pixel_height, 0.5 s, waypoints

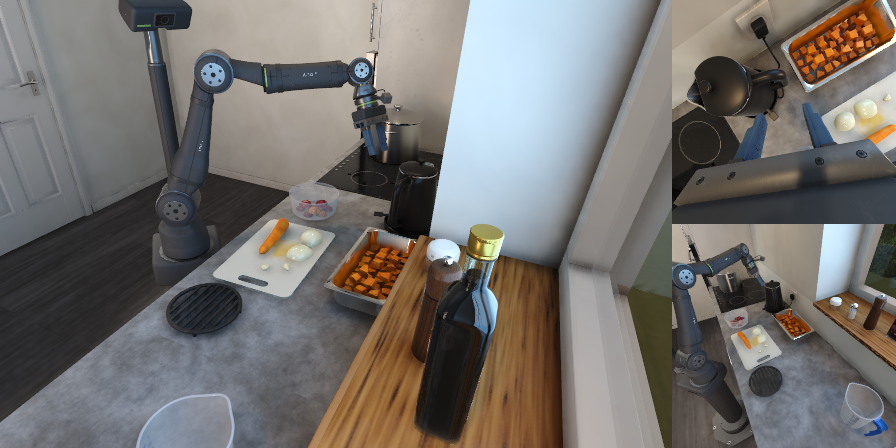R 140 426 1175, 30 91 -31, -65 -4 -76, 52. Camera 715, 2 51 86, 100 -3 0

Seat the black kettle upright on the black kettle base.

R377146295500500500500
